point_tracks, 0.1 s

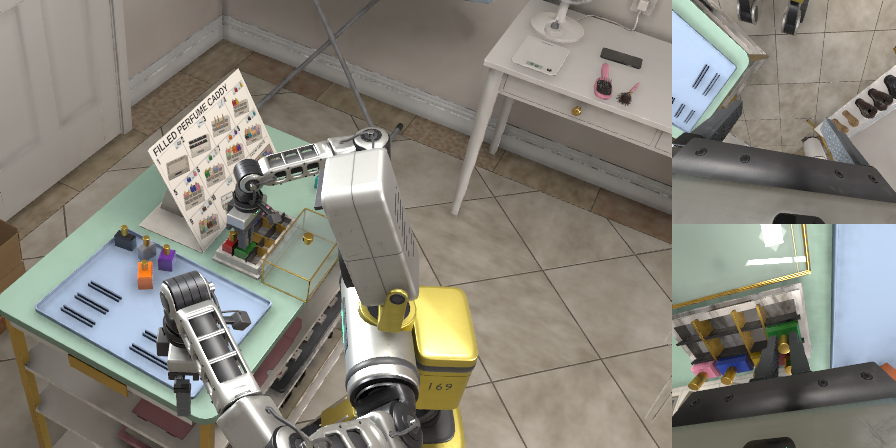R -221 41 1921, -12 72 69, -43 59 -69, 15. L -244 254 1295, -12 72 69, 4 69 -72, 110. Base. Camera 2207, 12 -72 -69
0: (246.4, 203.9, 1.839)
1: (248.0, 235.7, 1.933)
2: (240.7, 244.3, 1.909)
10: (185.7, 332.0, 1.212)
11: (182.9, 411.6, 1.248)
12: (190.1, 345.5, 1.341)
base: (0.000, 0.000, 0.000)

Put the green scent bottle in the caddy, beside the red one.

0: (246.4, 204.1, 1.840)
1: (249.5, 234.1, 1.939)
2: (239.2, 246.5, 1.905)
10: (185.6, 331.8, 1.213)
11: (182.8, 411.5, 1.248)
12: (190.1, 345.4, 1.342)
